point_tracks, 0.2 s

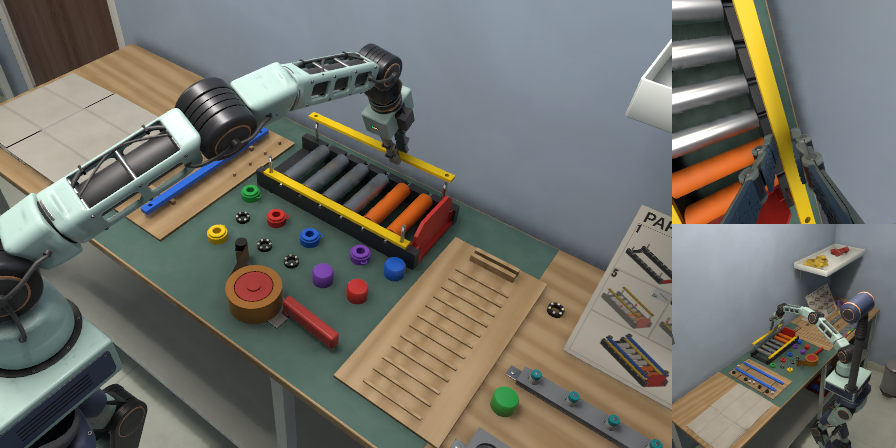R 138 -162 1293, 22 43 87, 56 -79 25, 20. Base. Camera 924, 2 -71 -70
0: (389.4, 118.4, 1.188)
1: (392.2, 157.0, 1.288)
2: (401.8, 143.4, 1.297)
base: (0.000, 0.000, 0.000)

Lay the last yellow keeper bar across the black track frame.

0: (389.6, 121.5, 1.194)
1: (394.7, 156.2, 1.296)
2: (399.5, 149.4, 1.301)
